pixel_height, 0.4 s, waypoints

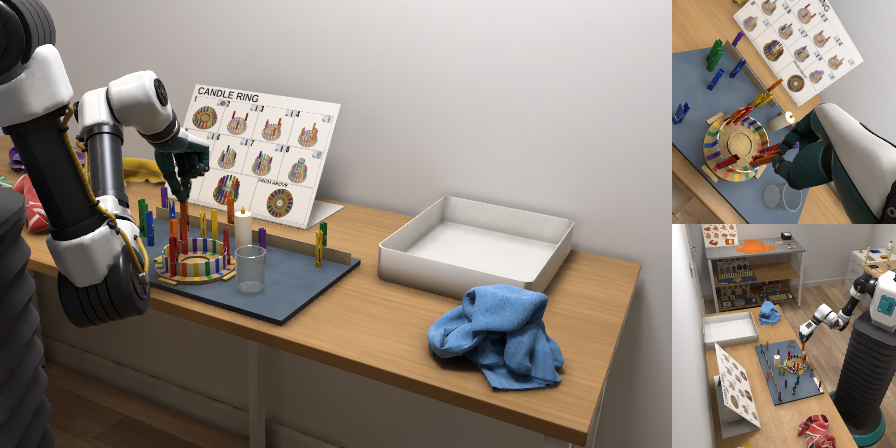R -255 402 1178, 14 99 3, 21 -6 98, 0, tips 16 39 123, 16 56 124, 7 45 62, -10 42 56, -22 41 51. Base. Camera 586, 1 36 93, 100 -3 0

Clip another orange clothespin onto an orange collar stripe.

R180195182500501500501t501510497i502489496m500500500r500499501l500500500 B500499501
